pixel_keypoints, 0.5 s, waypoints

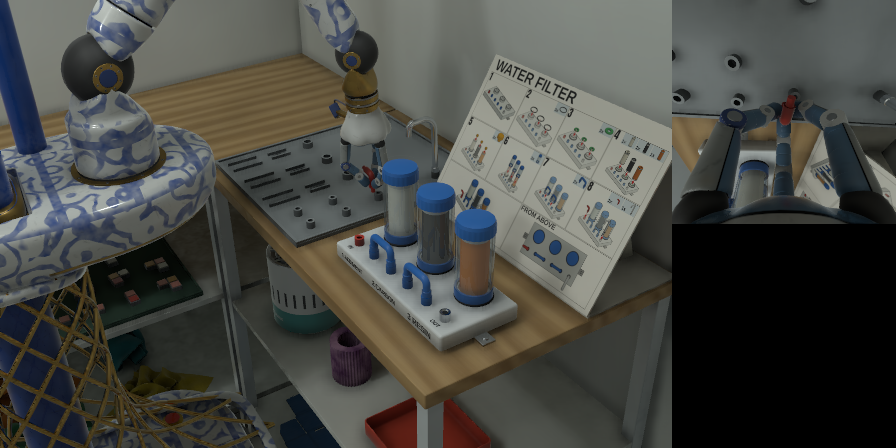R 66 -84 1518, 12 83 55, 99 -17 3, 7, tips 0 -10 145, 10 6 146, -11 6 146. Base. Camera 782, -6 -85 -52

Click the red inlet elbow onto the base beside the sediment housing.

R497366413500460416511457416t500511494i486491491m514492491
